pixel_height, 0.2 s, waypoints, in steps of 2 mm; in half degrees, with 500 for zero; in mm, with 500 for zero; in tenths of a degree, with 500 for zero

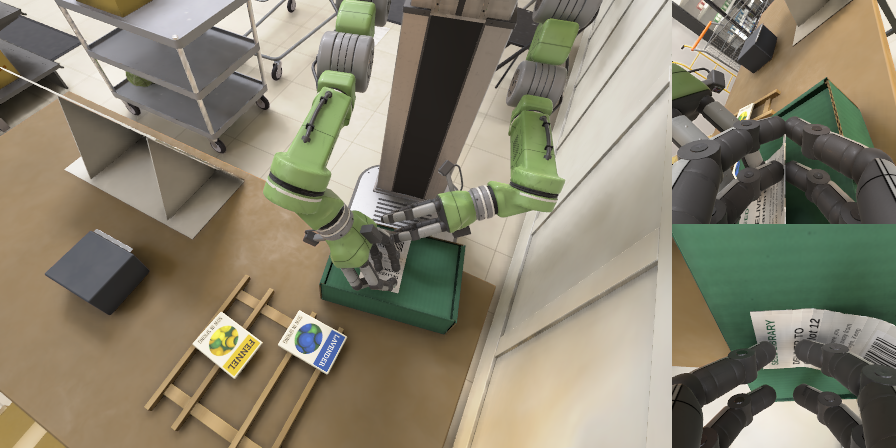R 87 579 269, 55 82 -15, 29 -1 96, 13, tips 18 -13 146, 18 16 147, -18 14 147, -18 -14 147. L 106 564 358, -94 34 -9, 20 73 65, 0, tips 18 7 146, 18 -6 146, -18 -6 146, -18 7 146. Base. Camera 1460, 0 84 54, 100 0 0

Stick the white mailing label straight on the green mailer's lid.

R383273438500500499501t500497501i500499500m500500500r500500500 L390226448t500499499i500503498m500504499r500496498 B500500501
